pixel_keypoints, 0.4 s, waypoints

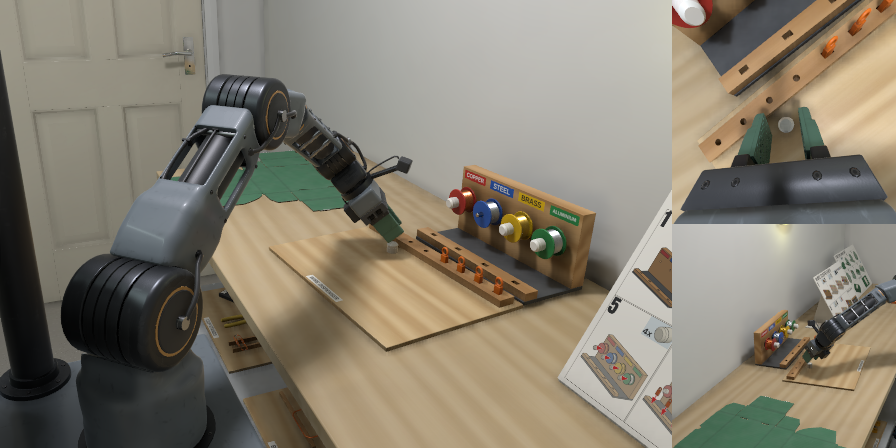R 109 8 1224, 62 73 28, 0 37 -93, 36. Base. Camera 1314, 2 -93 -37

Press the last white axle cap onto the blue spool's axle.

R518446505 B500500500
